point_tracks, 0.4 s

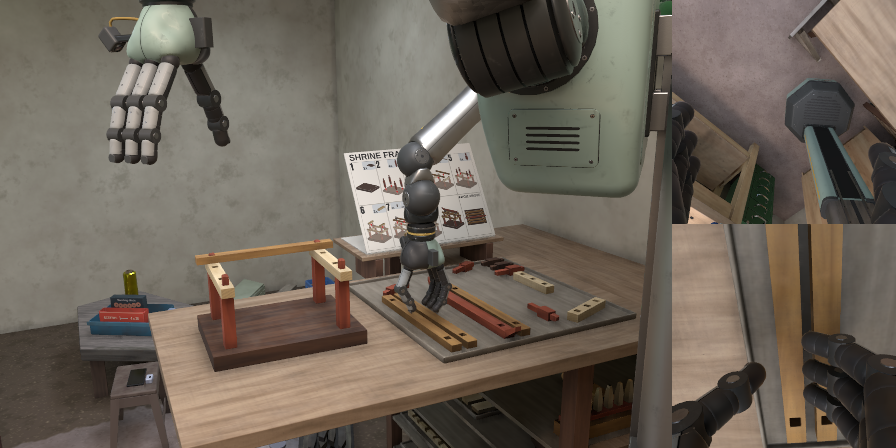R 184 171 1333, 4 97 24, 92 -13 36, 27, tips 0 -23 145, 23 22 147, 0 22 146, -23 22 147. L -179 -96 711, 3 97 24, 46 -23 86, 126, tips 0 76 145, 23 -74 147, 0 -74 147, -23 -74 147. Base. Camera 559, -3 -97 -24
0: (420.4, 248.9, 1.304)
1: (410.9, 304.3, 1.325)
2: (430.0, 300.5, 1.342)
3: (0.000, -0.023, 0.145)
4: (0.023, 0.022, 0.147)
5: (0.000, 0.022, 0.146)
6: (-0.023, 0.022, 0.147)
10: (169.3, 30.2, 0.682)
11: (219.2, 132.9, 0.773)
12: (132.1, 147.4, 0.648)
13: (0.000, 0.076, 0.145)
14: (0.023, -0.074, 0.147)
15: (0.000, -0.074, 0.147)
16: (-0.023, -0.074, 0.147)
base: (0.000, 0.000, 0.000)

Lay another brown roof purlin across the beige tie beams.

0: (419.5, 259.9, 1.312)
1: (409.9, 314.8, 1.332)
2: (429.1, 310.9, 1.349)
5: (0.000, 0.021, 0.146)
6: (-0.023, 0.022, 0.146)
10: (169.2, 30.4, 0.682)
11: (219.0, 133.1, 0.773)
12: (131.9, 147.5, 0.648)
